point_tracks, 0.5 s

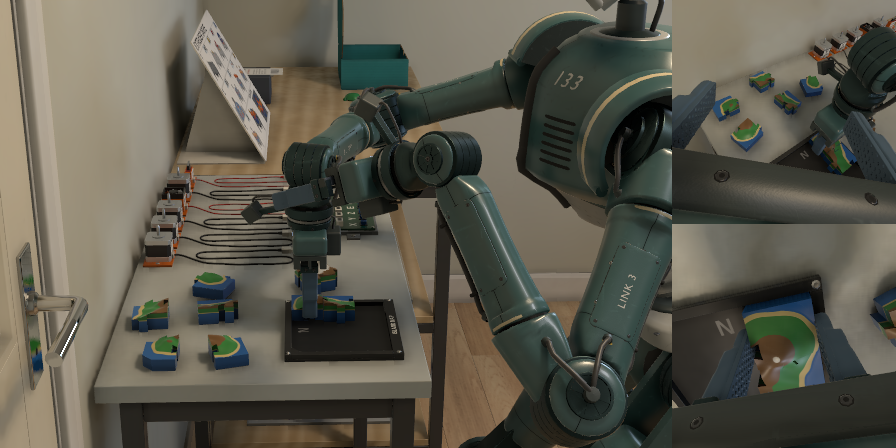R -39 113 1526, -1 94 35, -4 -35 93, 50. L -26 -40 1305, -73 16 67, 64 -18 74, 110. Base. Camera 673, 0 -94 -35
0: (308.4, 223.3, 1.484)
1: (309.0, 309.9, 1.493)
2: (308.1, 289.7, 1.559)
10: (386.5, 173.1, 1.225)
11: (346.8, 183.8, 1.353)
12: (278.6, 199.8, 1.256)
base: (0.000, 0.000, 0.000)

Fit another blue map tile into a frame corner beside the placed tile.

0: (308.0, 225.2, 1.486)
1: (308.7, 313.9, 1.488)
2: (307.6, 289.4, 1.568)
